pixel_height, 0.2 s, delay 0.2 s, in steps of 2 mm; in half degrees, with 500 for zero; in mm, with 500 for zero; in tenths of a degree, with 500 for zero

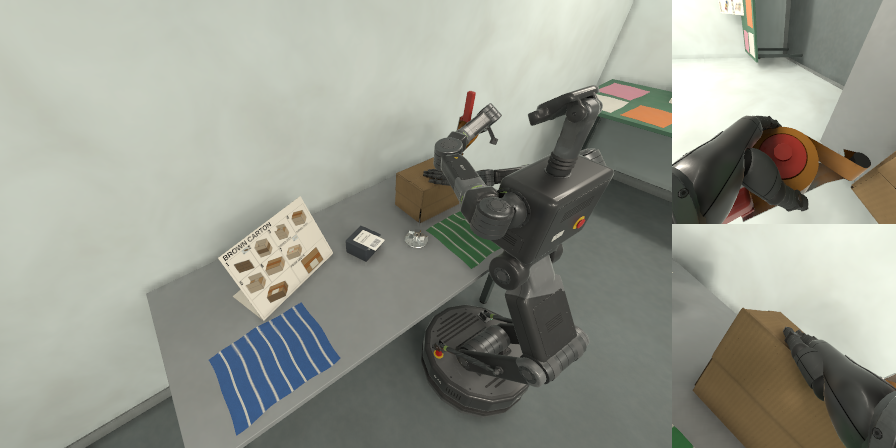R 409 939 1228, -34 90 28, -67 -44 60, 30, tips 55 104 74, 27 144 96, 4 154 102, -18 145 97, -40 123 85. L 561 745 1396, -47 66 59, -85 -16 -51, 96, tips 16 9 123, 22 -111 121, 5 -109 125, -11 -107 122, -28 -106 101. Base. Camera 1876, -5 67 74, 100 8 0

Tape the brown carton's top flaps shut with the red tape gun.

R438191465497501498497t499501500i500500498m500494506r500497503l500498503 L468139546500501501494t494476502i499524506m500518501r501511502l500500500 B500500500
